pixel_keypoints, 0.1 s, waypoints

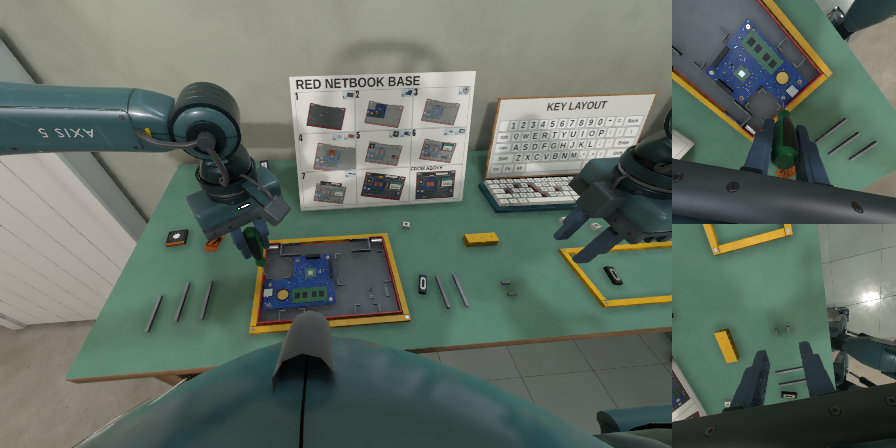R 366 31 406, 0 67 74, 9 74 -66, 34. L -132 34 427, 0 67 74, -80 45 -41, 22. Base. Head -5 48. Camera 1297, 0 -67 -74

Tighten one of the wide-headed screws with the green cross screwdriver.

R802438500 L397446497414538505422524493 B500500500 E503499
